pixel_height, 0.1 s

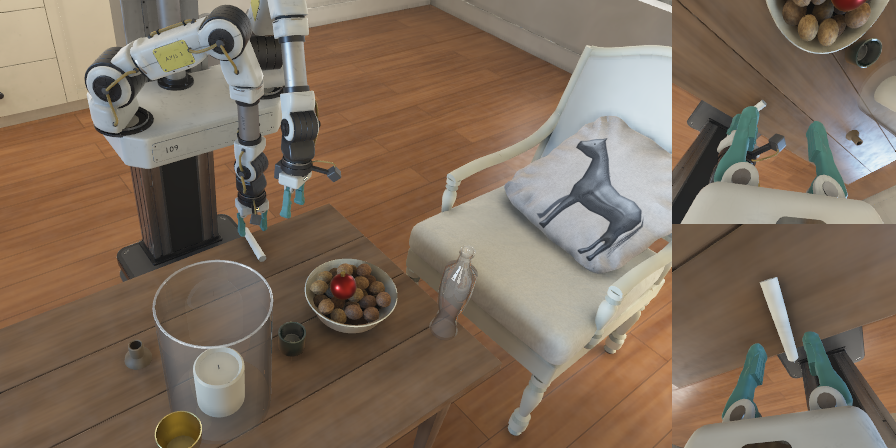R -131 974 1129, 1 100 1, -89 1 -46, 41. L -29 814 1029, -4 99 -12, -41 -12 -91, 54. Camera 1039, 5 64 77, 100 -8 0

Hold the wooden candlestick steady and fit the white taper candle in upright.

R252226064499500501500 L292204224
